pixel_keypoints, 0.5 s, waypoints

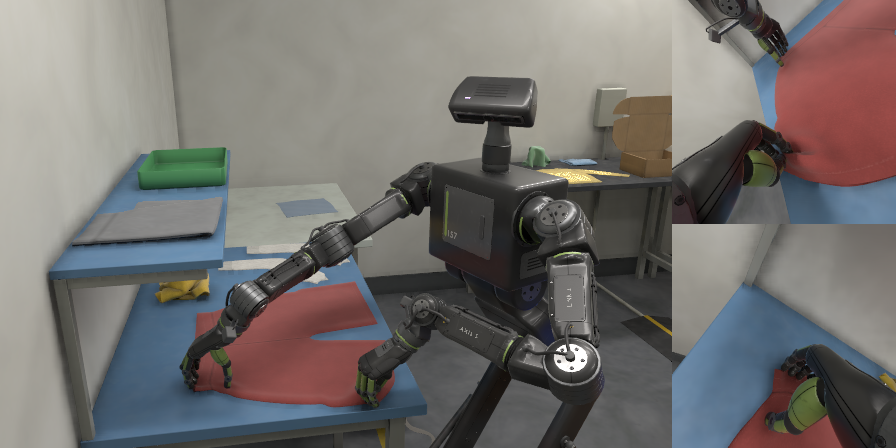R -280 350 1297, 4 95 32, -99 1 11, 64, tips 15 7 124, 21 87 125, 4 86 125, -13 87 122, -28 89 109. L 85 363 1245, 1 95 32, 99 -6 15, 0, tips 14 -58 116, 26 -59 125, 3 -54 123, -12 -53 122, -28 -55 109. Base. Camera 1574, -1 -95 -31

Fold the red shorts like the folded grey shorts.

R372666501395740502355735501t501500500i500499500m500506501r500500500l500500500 L539680500543754500534755500t506481486i493523489m501507496r500500500l500500500
